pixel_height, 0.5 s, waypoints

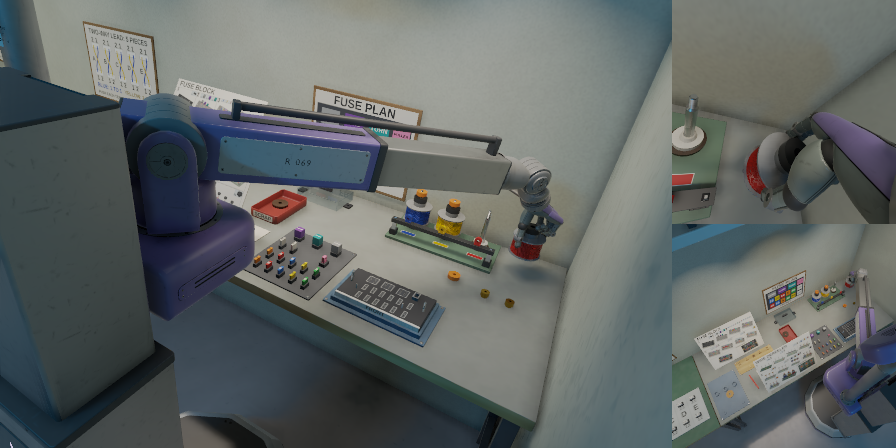R 558 543 961, -1 100 0, 88 0 48, 67, tips 15 7 123, 23 92 122, 7 86 123, -8 28 65, -17 31 57. Base. Camera 656, 5 49 87, 100 -10 0

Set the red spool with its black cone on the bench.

R529267046500494499485t504550483i499478501m499473493r500500498l501499502 B500500500
